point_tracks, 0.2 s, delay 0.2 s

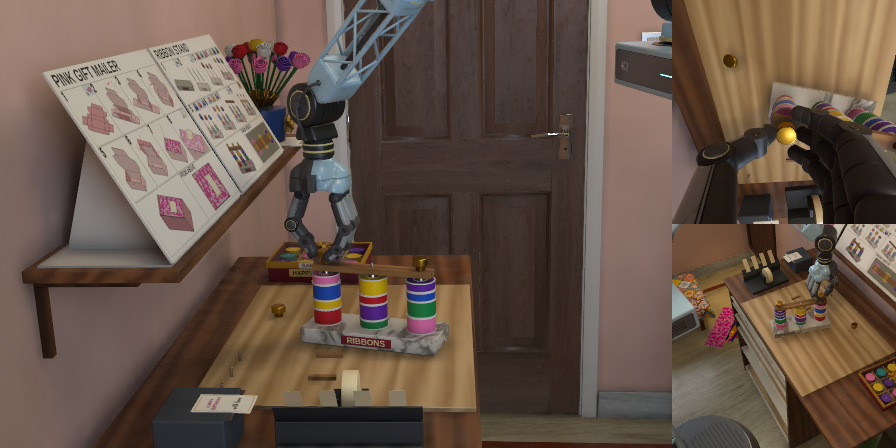R -24 44 1788, 4 97 25, 97 2 -25, 24, tips 0 -22 175, 30 17 177, 0 26 179, -30 17 177. Camera 680, -4 -97 -25
0: (319.2, 184.9, 1.758)
1: (311.2, 245.7, 1.793)
2: (333.4, 246.3, 1.782)
3: (0.000, -0.022, 0.175)
4: (0.030, 0.017, 0.177)
5: (0.000, 0.026, 0.179)
6: (-0.030, 0.017, 0.177)

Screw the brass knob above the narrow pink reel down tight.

0: (320.1, 184.9, 1.760)
1: (318.7, 244.5, 1.801)
2: (327.6, 247.4, 1.777)
3: (0.000, -0.014, 0.172)
5: (0.000, 0.016, 0.176)
